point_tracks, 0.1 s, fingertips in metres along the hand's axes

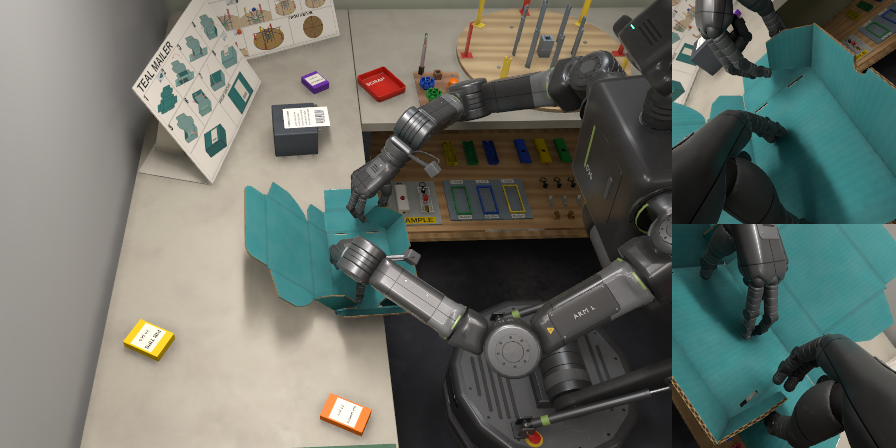R 77 -27 1502, -3 66 75, -87 35 -34, 28, tips 15 25 124, 24 68 125, 6 68 125, -10 40 66, -22 39 60. L 41 112 1430, -4 65 76, 12 76 -64, 96, tips 16 8 123, 24 -104 125, 7 -105 125, -10 -40 66, -21 -39 59. Base. Camera 1922, 2 -66 -75
0: (373.0, 173.1, 1.412)
1: (378.3, 207.4, 1.510)
2: (360.1, 214.7, 1.494)
3 thumb: (0.015, 0.025, 0.124)
4 index: (0.024, 0.068, 0.125)
5 middle: (0.006, 0.068, 0.125)
6 ring: (-0.010, 0.040, 0.066)
7 little: (-0.022, 0.039, 0.060)
10: (357.9, 240.2, 1.339)
11: (358.0, 297.7, 1.393)
12: (350.5, 254.0, 1.467)
13 thumb: (0.016, 0.008, 0.123)
14 index: (0.024, -0.104, 0.125)
15 middle: (0.007, -0.105, 0.125)
16 ring: (-0.010, -0.040, 0.066)
17 little: (-0.021, -0.039, 0.059)
base: (0.000, 0.000, 0.000)

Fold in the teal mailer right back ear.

0: (377.4, 173.2, 1.413)
1: (382.6, 207.5, 1.512)
2: (364.4, 214.9, 1.495)
3 thumb: (0.016, 0.025, 0.124)
4 index: (0.024, 0.068, 0.126)
5 middle: (0.006, 0.068, 0.126)
6 ring: (-0.011, 0.040, 0.066)
10: (362.5, 243.0, 1.350)
11: (363.6, 300.6, 1.401)
12: (355.5, 258.5, 1.477)
13 thumb: (0.015, 0.005, 0.124)
14 index: (0.024, -0.103, 0.125)
15 middle: (0.005, -0.104, 0.127)
17 little: (-0.020, -0.039, 0.060)
base: (0.009, 0.000, 0.000)
